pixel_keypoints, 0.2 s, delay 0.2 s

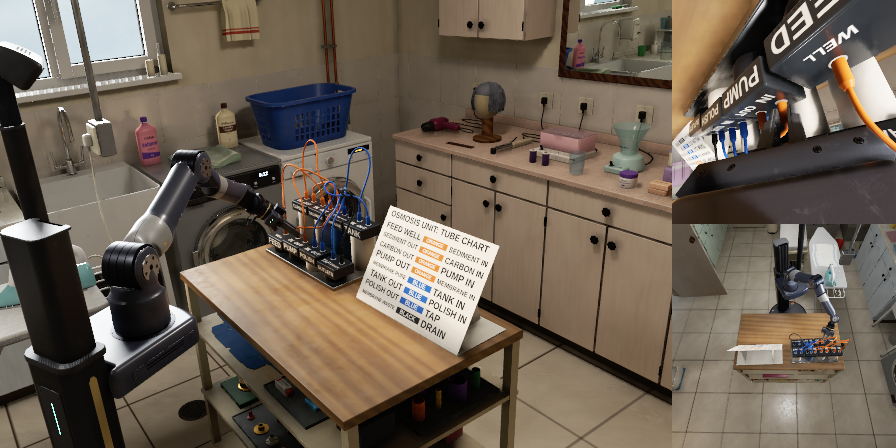R -140 28 2174, 78 55 31, -12 -36 92, 13. Base. Camera 935, -6 -92 -37

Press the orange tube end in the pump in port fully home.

R432486501459515504459512499
